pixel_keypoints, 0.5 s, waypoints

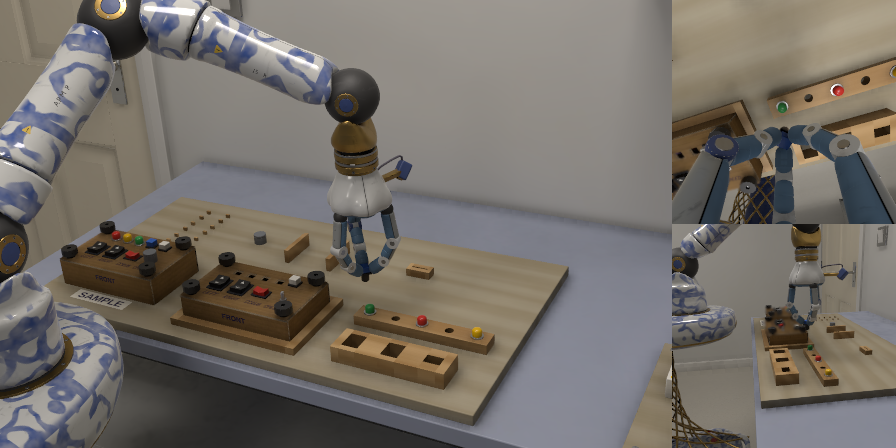R 41 56 1349, 8 89 44, 23 41 -88, 10, tips 0 -11 146, 12 6 146, -12 7 146. Base. Camera 766, -7 -90 -44

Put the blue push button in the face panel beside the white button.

R446430537450537530460542541t500509495i487493492m514494493 B500500500
